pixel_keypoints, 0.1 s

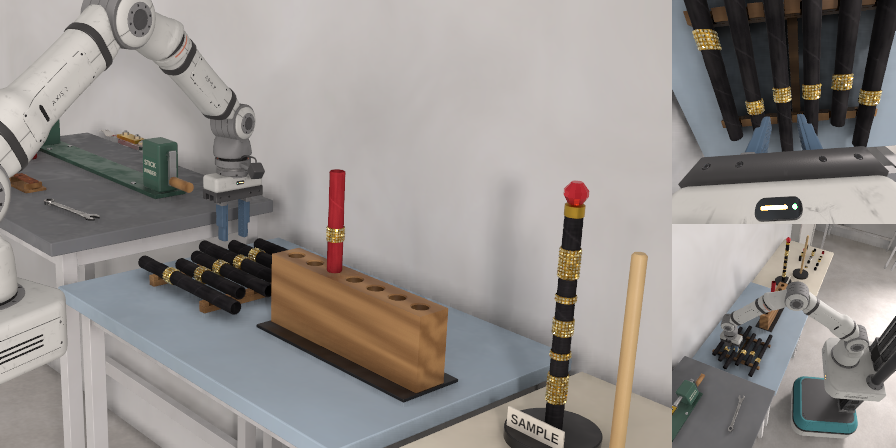R -203 17 2118, -2 96 29, -76 17 -63, 37. Camera 720, 3 -96 -29

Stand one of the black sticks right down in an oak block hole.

R397431502409515502385523502
